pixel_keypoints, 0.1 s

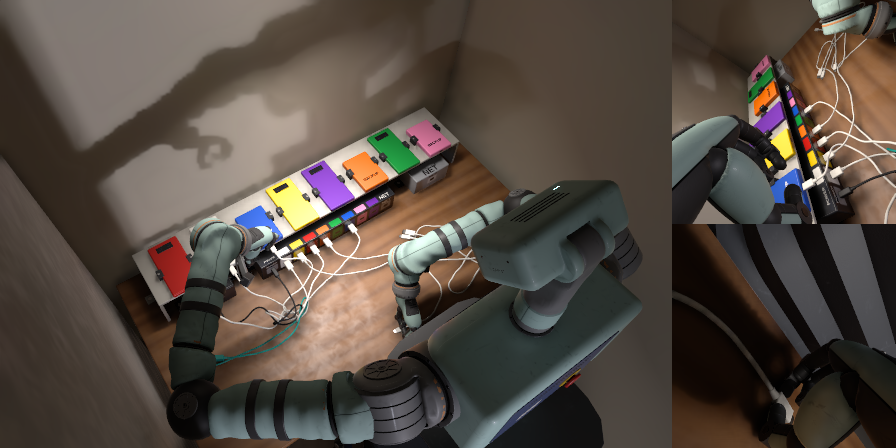R 160 262 1353, -29 60 74, 36 79 -50, 3, tips 15 27 90, 16 49 91, 5 36 60. L -159 65 1181, -9 49 87, -66 63 -42, 9, tips 15 -24 90, 14 -55 92, 5 -36 62. Base. Camera 2074, 2 -54 -84

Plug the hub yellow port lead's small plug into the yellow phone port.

R583621500563653499565661501t501511495i501490495m500500497 L424503500421548501429538499t500500500i500500500m500500500
